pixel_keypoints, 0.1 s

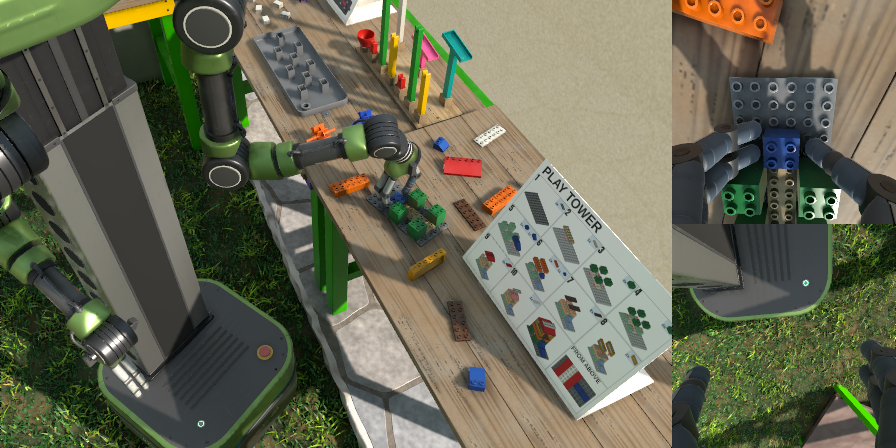R -486 327 1394, 0 62 79, 80 47 -37, 126, tips 0 -75 146, 12 74 147, -12 74 147. L 149 -71 1521, -3 64 76, 81 -43 40, 38, tips 0 27 144, 12 -28 146, -12 -28 147. Base. Camera 1942, 0 -62 -79

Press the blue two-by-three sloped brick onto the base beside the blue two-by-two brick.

R268679500i500500500m500500500 L565402500570447501549463499t500506501i500496500m500496500 B500500500
